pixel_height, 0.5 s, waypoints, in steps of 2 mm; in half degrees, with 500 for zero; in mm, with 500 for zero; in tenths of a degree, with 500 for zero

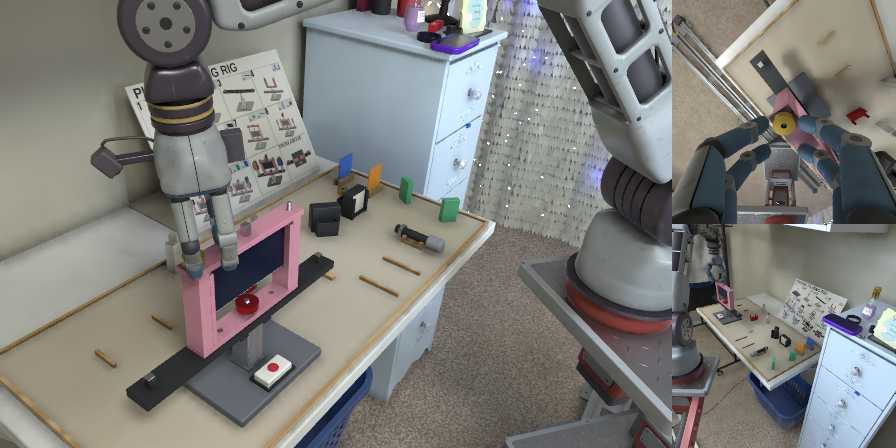R -116 356 509, 10 99 3, -34 0 94, 31, tips 18 -24 147, 18 24 146, -18 23 146, -18 -24 147. Base. Camera 1429, 4 52 85, 100 -7 0

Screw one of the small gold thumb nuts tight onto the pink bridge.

R195242536500365500501t500500500i500500500m500500500r500500500 B500500500
